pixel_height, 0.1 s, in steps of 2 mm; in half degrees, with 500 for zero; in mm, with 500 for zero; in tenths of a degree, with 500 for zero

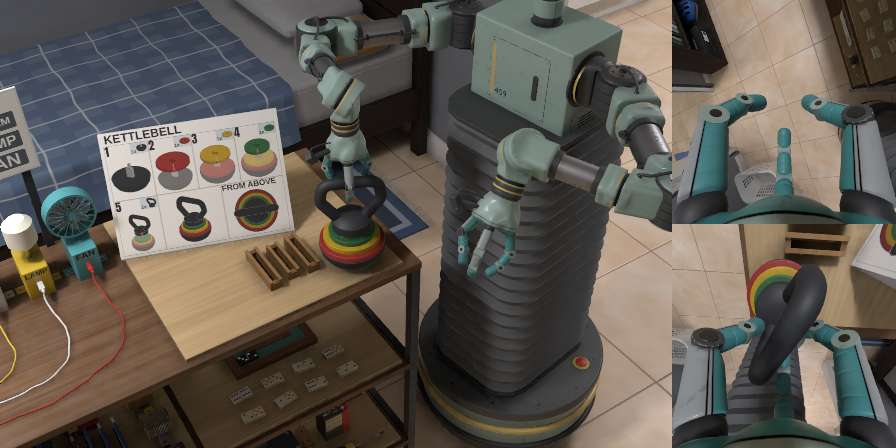R -19 1167 1496, 1 100 -1, -7 1 100, 37, tips 0 -33 146, 20 11 146, -20 11 146. L 225 1141 1201, -35 87 -36, -61 8 79, 47, tips 0 31 147, 27 -16 147, -27 -15 146. Base. Camera 2202, -3 65 76, 100 4 0

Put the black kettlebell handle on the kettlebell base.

R348186516501500500548t500483500i522513500m479512500 L475265530500500500500t500500501i501500500m500499500 B500500500
